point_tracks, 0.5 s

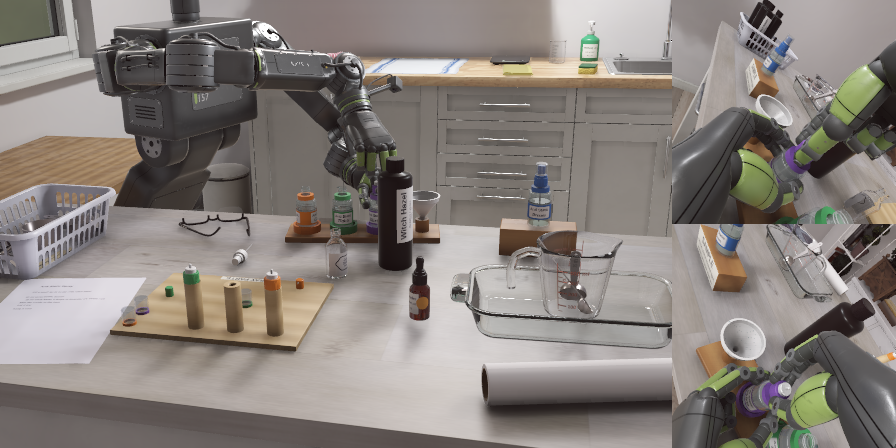R 81 -74 1473, 3 95 32, 44 27 -85, 13, tips 14 32 125, 25 57 126, 6 62 125, -10 40 59, -21 40 53. L 83 -38 1488, -16 56 -82, -98 -2 18, 32, tips 15 -23 125, 24 -70 126, 6 -70 125, -10 -43 56, -22 -41 51. Base. Camera 512, -3 -95 -32
0: (377.5, 120.2, 1.435)
1: (374.1, 181.6, 1.487)
2: (382.8, 185.7, 1.459)
3: (0.014, 0.032, 0.125)
4: (0.025, 0.057, 0.126)
5: (0.006, 0.062, 0.125)
6: (-0.010, 0.040, 0.059)
7: (-0.021, 0.040, 0.053)
10: (385.9, 170.8, 1.586)
11: (365.3, 202.4, 1.492)
12: (392.7, 202.9, 1.483)
13: (0.015, -0.023, 0.125)
14: (0.024, -0.070, 0.126)
15: (0.006, -0.070, 0.125)
16: (-0.010, -0.043, 0.056)
17: (-0.022, -0.041, 0.051)
base: (0.000, 0.000, 0.000)

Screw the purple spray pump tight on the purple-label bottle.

0: (378.9, 120.5, 1.436)
1: (381.2, 182.6, 1.482)
2: (377.3, 185.3, 1.465)
3: (0.019, 0.052, 0.118)
4: (0.021, 0.045, 0.121)
5: (0.005, 0.052, 0.121)
6: (-0.011, 0.042, 0.056)
7: (-0.021, 0.041, 0.051)
10: (386.1, 171.0, 1.587)
11: (369.3, 202.6, 1.492)
12: (389.1, 203.0, 1.485)
13: (0.017, -0.046, 0.118)
14: (0.023, -0.057, 0.122)
15: (0.005, -0.060, 0.121)
16: (-0.011, -0.043, 0.056)
17: (-0.021, -0.041, 0.051)
